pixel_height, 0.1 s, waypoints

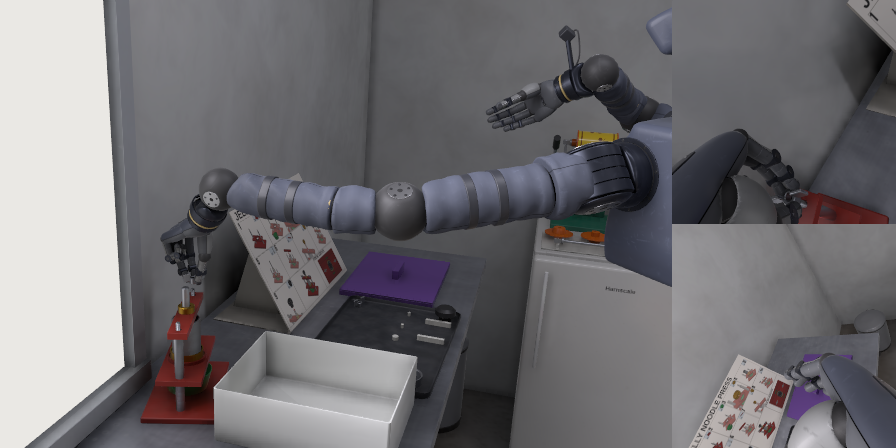R 357 207 1540, -92 38 -6, 6 30 95, 96, tips 15 -12 123, 21 106 124, 4 106 125, -13 107 122, -28 104 102. L -254 503 1256, -1 100 1, 72 1 -69, 8, tips 15 -32 124, 24 -54 125, 7 -55 125, -10 -43 56, -22 -41 51. Base. Camera 711, 1 30 95, 100 -4 0

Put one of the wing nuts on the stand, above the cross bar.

R496108504500500500500t500500500 L190275207499500501492t501485495i499507497m499509496r501501500l500500500 B500500499
